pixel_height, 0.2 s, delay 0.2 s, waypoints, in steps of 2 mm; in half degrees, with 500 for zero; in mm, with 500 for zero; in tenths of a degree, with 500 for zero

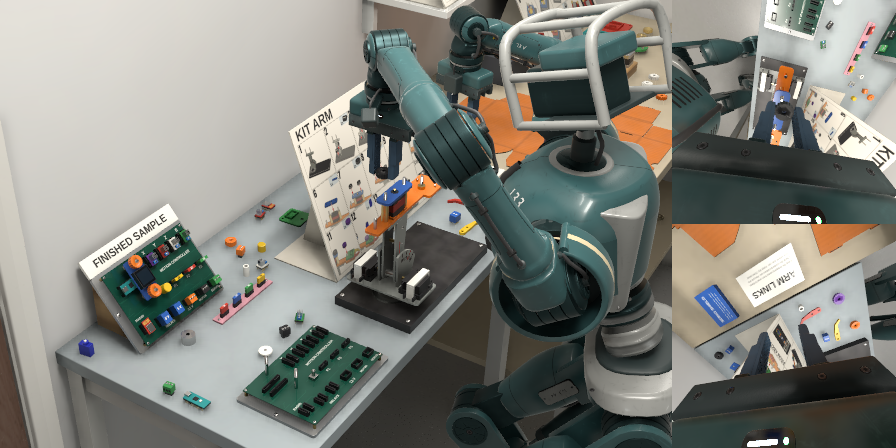R 260 977 1897, 0 100 0, 68 0 -74, 40. L 81 845 1471, 0 100 0, -84 0 55, 25. Base. Camera 1935, 0 54 84, 100 0 0

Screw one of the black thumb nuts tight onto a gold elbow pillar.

R460119479500500499500 L385178535500500500489 B500500500
